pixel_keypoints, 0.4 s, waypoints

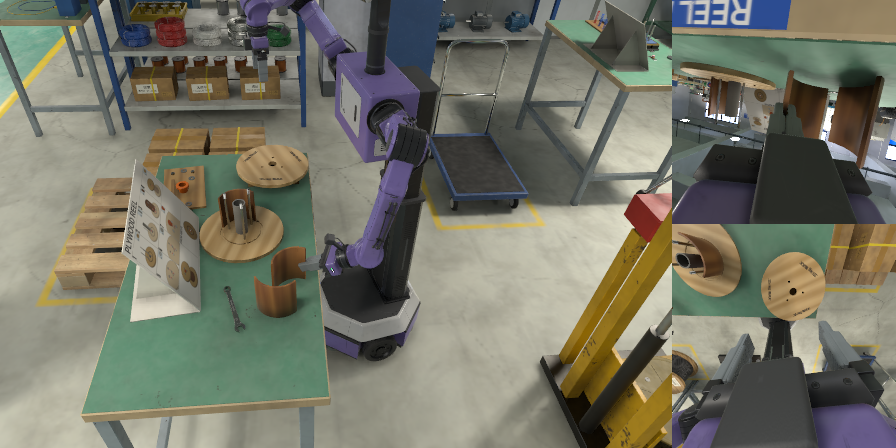R -251 -506 1611, -3 75 66, -30 -63 71, 94. L -94 122 1451, -88 21 42, -21 63 -75, 5. Base. Camera 1981, 3 -75 -66

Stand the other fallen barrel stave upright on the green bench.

R421217500427282500421261500 L503554507467567509469561504 B500500500
